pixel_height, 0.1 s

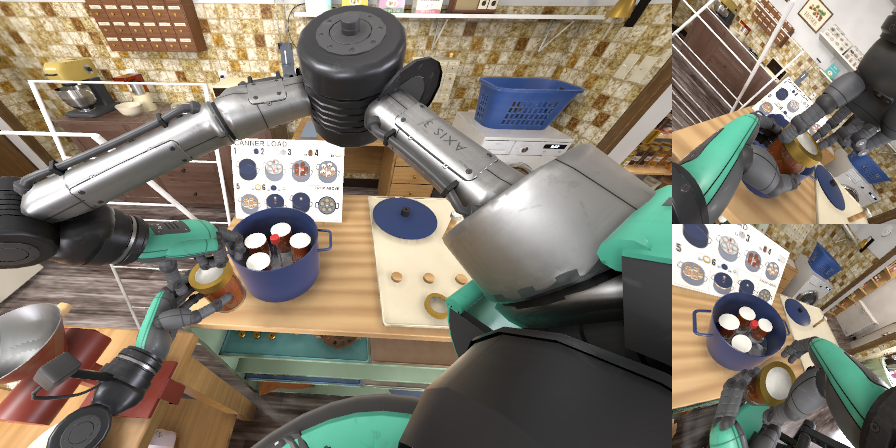R -219 328 235, 2 100 1, 65 -2 76, 84, tips 15 -4 124, 24 96 126, 6 94 126, -10 41 59, -21 40 54. L -220 376 232, 76 13 64, 64 0 -77, 56, tips 15 -12 124, 21 -83 125, 4 -84 126, -13 -83 122, -28 -78 109. Base. Head -32 42. Camera 598, 0 68 73, 100 -1 0

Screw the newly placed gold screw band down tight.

R209267271500500500502t500500500i499501500m500503500r500498504l500500501 L216284224500500500485t503456486i500525496m500516497r500507499l500501500 B500500500
